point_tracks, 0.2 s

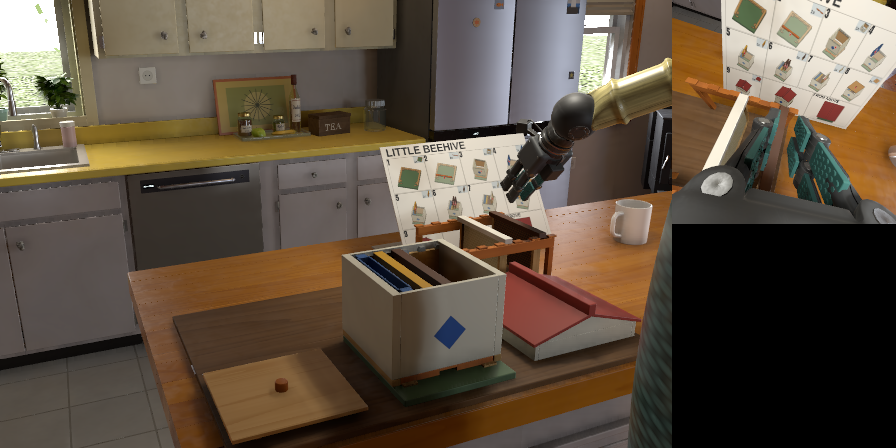R 384 -77 1395, -25 52 82, 92 -13 36, 22. Base. Camera 567, -1 -95 -30
0: (544.6, 152.3, 1.297)
1: (507.8, 187.8, 1.388)
2: (524.0, 185.6, 1.403)
base: (0.000, 0.000, 0.000)

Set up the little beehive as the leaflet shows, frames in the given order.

0: (544.8, 156.8, 1.299)
1: (508.1, 191.8, 1.390)
2: (524.3, 189.5, 1.405)
